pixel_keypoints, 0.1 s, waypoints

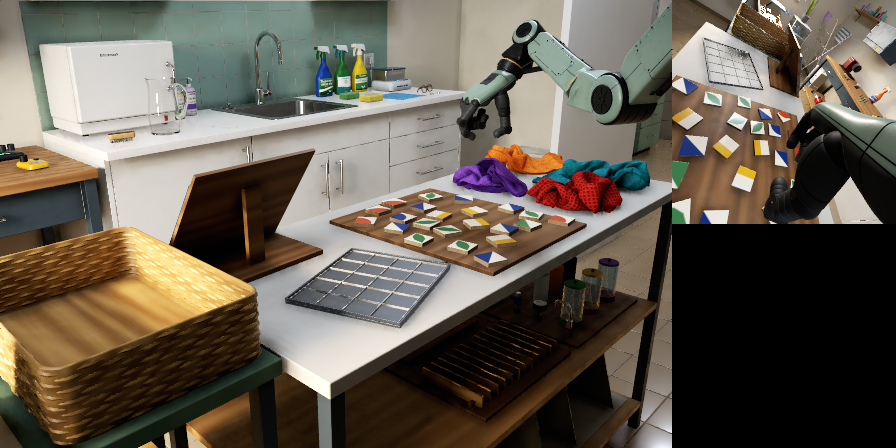R 360 -206 1475, 2 95 33, -96 11 -26, 31, tips 21 22 129, 22 91 131, 8 52 90, -14 48 79. Base. Camera 488, -2 -95 -32

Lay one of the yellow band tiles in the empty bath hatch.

R646322506651394505635397506t500500500i500500500m500501500r500500499 B501500500
